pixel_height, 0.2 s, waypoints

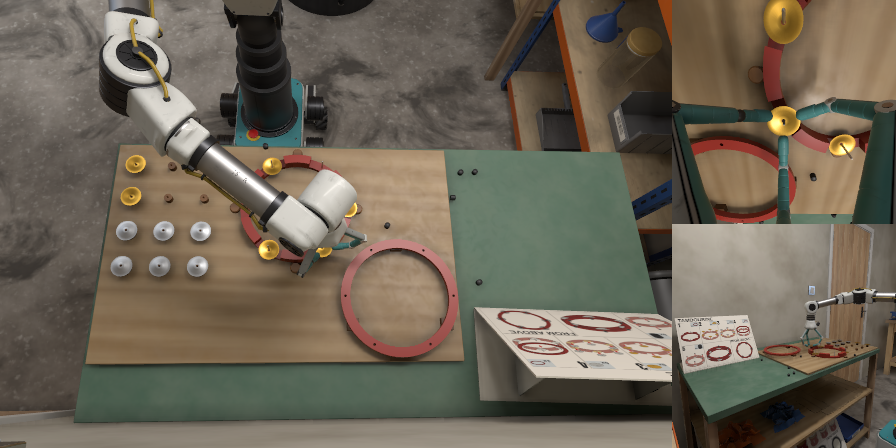R 26 993 288, 0 100 0, 49 0 87, 36, tips 0 -23 166, 22 12 167, -22 12 167. Base. Camera 1020, 5 94 33, 100 -6 0

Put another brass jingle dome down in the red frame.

R321250020500500500485t500502500i496499498m505499498
